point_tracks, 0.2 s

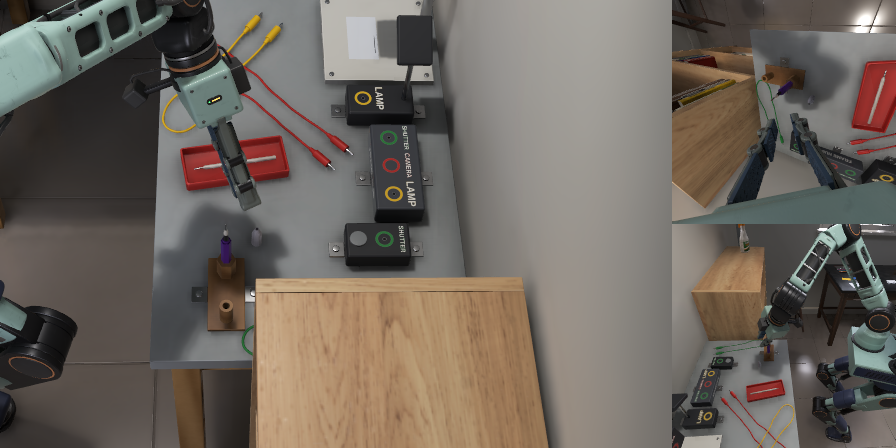R -119 -48 1428, 26 78 57, -36 -47 81, 26. Camera 1356, 8 -52 -85
0: (211.4, 106.4, 1.360)
1: (246.9, 193.6, 1.409)
2: (236.5, 177.7, 1.447)

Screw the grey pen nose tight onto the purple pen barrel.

0: (226.8, 105.7, 1.361)
1: (263.6, 189.4, 1.419)
2: (237.9, 178.3, 1.449)
